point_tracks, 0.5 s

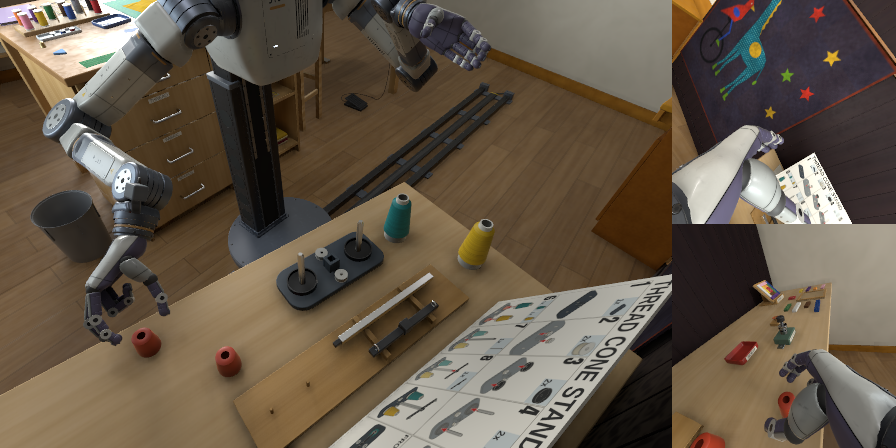R -310 154 576, 47 88 7, -77 45 -45, 60, tips 15 9 124, 24 84 125, 6 84 126, -10 40 66, -21 39 60. L 219 -336 675, -4 74 -67, -97 -19 -15, 96, tips 15 12 123, 21 -106 124, 4 -106 125, -13 -107 122, -28 -104 102. Base. Camera 601, 2 -69 -73
0: (98.2, 254.3, 0.568)
1: (162.7, 306.9, 0.595)
2: (111.1, 335.9, 0.558)
3: (0.015, 0.009, 0.124)
4: (0.024, 0.084, 0.125)
5: (0.006, 0.084, 0.126)
6: (-0.010, 0.040, 0.066)
7: (-0.021, 0.039, 0.060)
10: (443.8, 16.9, 0.755)
11: (424.7, 31.8, 0.666)
12: (482.7, 48.8, 0.683)
13: (0.015, 0.012, 0.123)
14: (0.021, -0.106, 0.124)
15: (0.004, -0.106, 0.125)
16: (-0.013, -0.107, 0.122)
17: (-0.028, -0.104, 0.102)
base: (0.000, 0.000, 0.000)

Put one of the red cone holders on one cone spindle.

0: (91.4, 257.9, 0.565)
1: (154.2, 312.1, 0.590)
2: (106.2, 338.8, 0.557)
3: (0.015, 0.014, 0.124)
4: (0.024, 0.079, 0.125)
5: (0.006, 0.079, 0.126)
7: (-0.021, 0.039, 0.059)
10: (443.9, 16.9, 0.756)
11: (424.8, 31.8, 0.666)
12: (482.8, 48.8, 0.684)
